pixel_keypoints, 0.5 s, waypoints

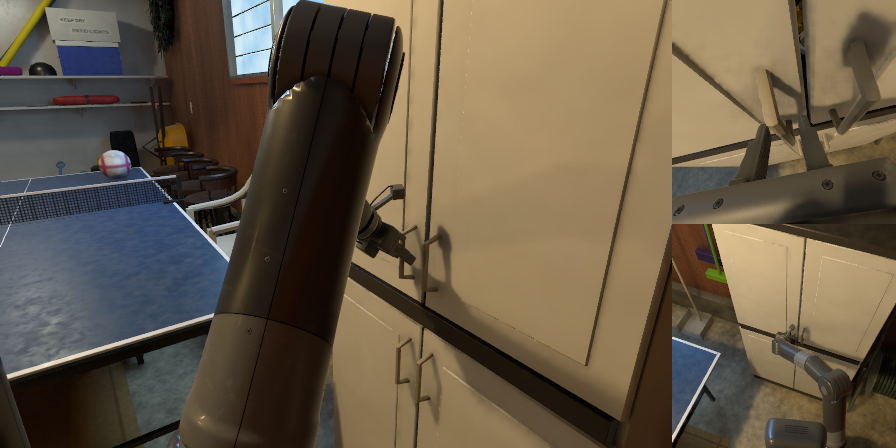R 143 67 863, 65 50 58, 52 27 -81, 34. Camera 1362, -2 -95 -32

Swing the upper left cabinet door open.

R532505501562543484568548516
